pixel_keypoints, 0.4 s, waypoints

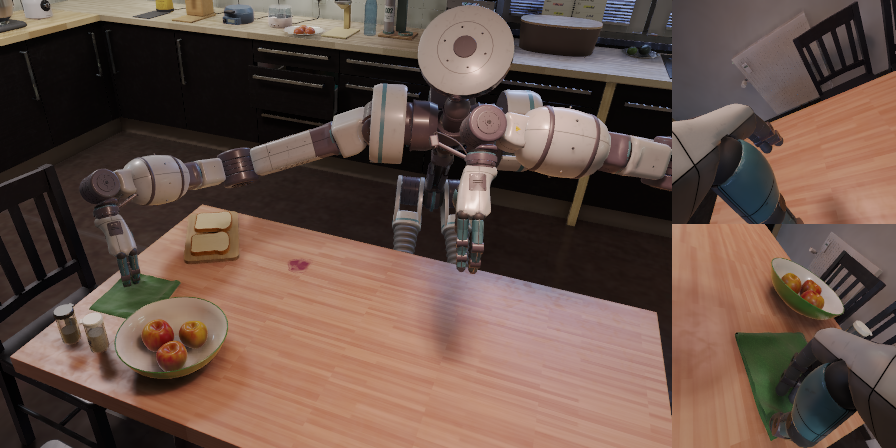R -564 138 1499, -2 85 53, 46 48 -75, 23, tips 21 36 153, 30 80 155, 6 79 155. L 271 44 1169, -2 85 53, 11 -52 85, 119, tips 22 14 152, 30 -130 154, 6 -130 154. Camera 937, 2 -85 -53

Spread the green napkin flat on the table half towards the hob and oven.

R287520501295570497297578505t500508500i500490500m500490500 L633456500
